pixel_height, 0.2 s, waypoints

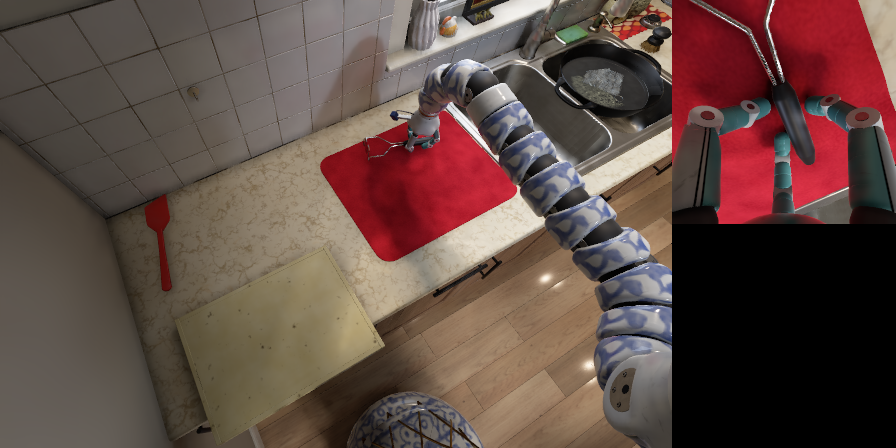R 254 895 766, -5 100 8, 61 -3 79, 40, tips 0 -24 145, 25 18 147, -26 13 144. Camera 916, 0 88 47, 100 0 0

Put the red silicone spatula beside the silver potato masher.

R414143022501501501516t500490501i505500499m493506503
